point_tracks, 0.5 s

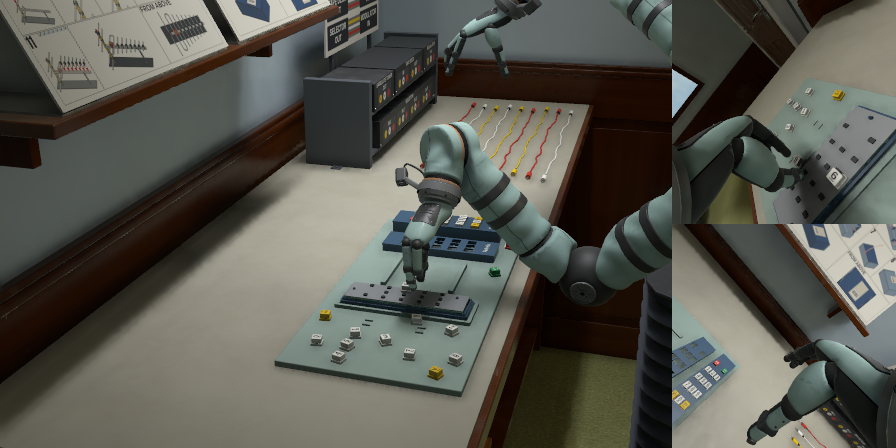R 251 -272 1588, 2 93 36, -95 -9 28, 81, tips 13 -10 103, 18 89 104, 3 90 105. L 119 81 1320, 0 94 34, 42 -31 86, 11, tips 13 -23 105, 13 -56 105, 6 -37 59. Base. Camera 1429, -2 -93 -37
0: (478.3, 1.1, 1.544)
1: (504.5, 71.1, 1.573)
2: (448.0, 69.0, 1.602)
3: (0.013, -0.010, 0.103)
4: (0.018, 0.089, 0.104)
5: (0.003, 0.090, 0.105)
10: (417.9, 200.9, 1.280)
11: (419.3, 274.3, 1.333)
12: (412.2, 281.7, 1.307)
13: (0.013, -0.023, 0.105)
14: (0.013, -0.056, 0.105)
15: (0.006, -0.037, 0.059)
base: (0.000, 0.000, 0.000)

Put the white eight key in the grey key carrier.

0: (478.4, 1.0, 1.542)
1: (504.6, 71.1, 1.572)
2: (448.0, 68.9, 1.601)
10: (450.3, 232.1, 1.166)
11: (452.5, 311.3, 1.218)
12: (440.6, 319.2, 1.195)
13: (0.013, -0.022, 0.105)
14: (0.012, -0.056, 0.105)
15: (0.006, -0.037, 0.062)
